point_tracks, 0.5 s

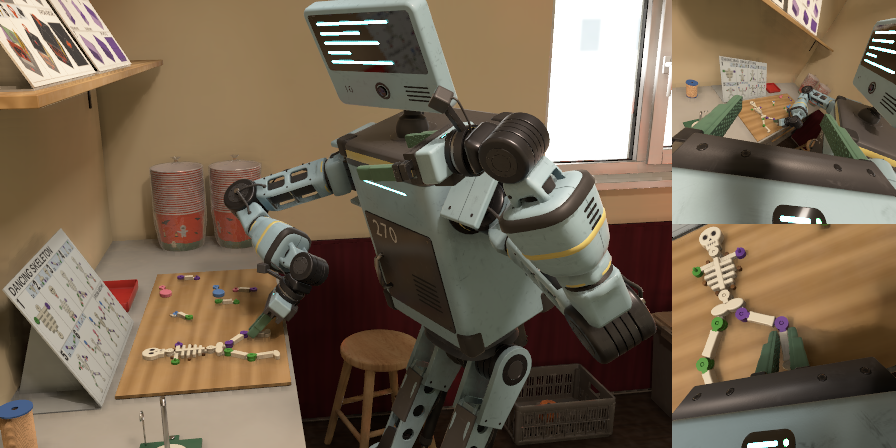R -198 257 1631, -65 73 22, 3 -27 96, 14. L 82 -101 1010, -70 -2 72, 64 -46 61, 110. Base. Camera 1528, -2 -96 -27
0: (284.6, 294.5, 1.604)
1: (252.1, 332.4, 1.615)
2: (254.0, 326.5, 1.647)
10: (456.0, 150.7, 0.924)
11: (414.5, 138.4, 1.050)
12: (362.9, 173.2, 0.970)
base: (0.000, 0.000, 0.000)

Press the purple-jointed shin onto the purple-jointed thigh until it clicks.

0: (284.8, 293.7, 1.604)
1: (252.3, 331.5, 1.616)
2: (254.1, 326.0, 1.646)
10: (456.1, 150.4, 0.924)
11: (414.5, 138.1, 1.050)
12: (362.9, 172.9, 0.970)
